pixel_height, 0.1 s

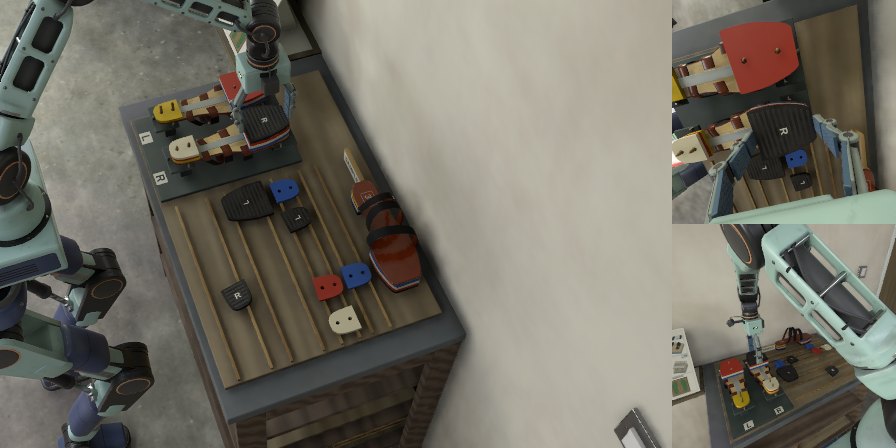R -83 1484 1203, -1 100 0, 92 1 38, 96. Base. Camera 1612, 4 84 54, 100 -5 0

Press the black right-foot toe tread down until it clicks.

R263115131500500499490
